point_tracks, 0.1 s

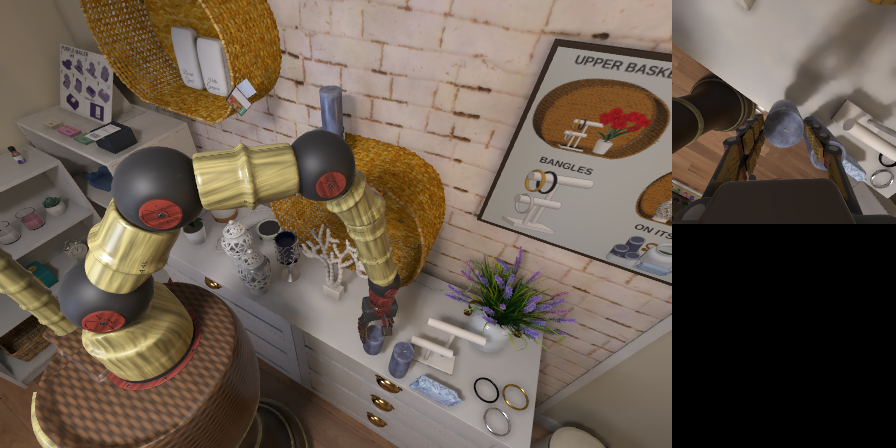R 122 342 1004, 0 71 70, 98 -13 13, 63. Base. Camera 1113, 0 -71 -70
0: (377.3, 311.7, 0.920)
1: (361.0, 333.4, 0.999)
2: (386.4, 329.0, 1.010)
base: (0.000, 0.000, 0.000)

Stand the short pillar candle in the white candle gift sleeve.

0: (376.2, 296.7, 0.893)
1: (360.2, 319.8, 0.973)
2: (384.3, 315.3, 0.984)
